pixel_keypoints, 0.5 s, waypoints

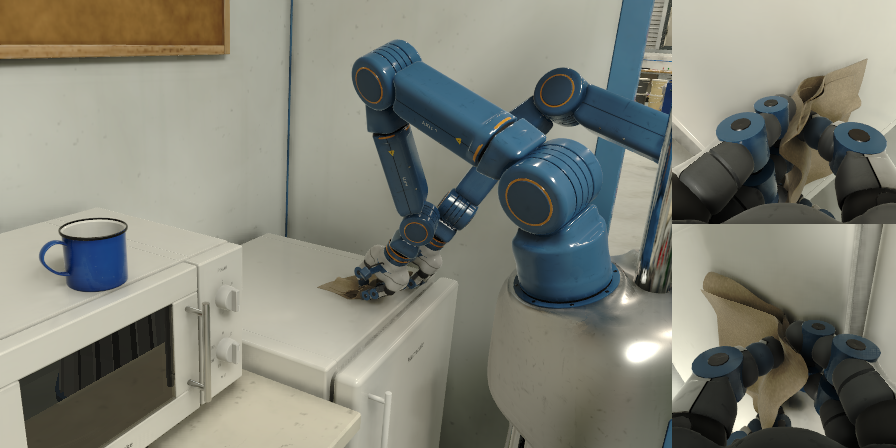R 156 121 1421, -47 70 54, 63 69 -35, 0, tips 0 -11 113, 16 10 115, -16 10 116. L 77 145 1333, -41 68 61, -62 -70 35, 0, tips 0 19 115, 17 0 116, -17 1 115. Camera 1426, 5 -95 -31

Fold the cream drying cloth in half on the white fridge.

R594522499561568500569580499t500495501i499506501m501505500 L559543499531590499537600499t500499498i499492502m502491503
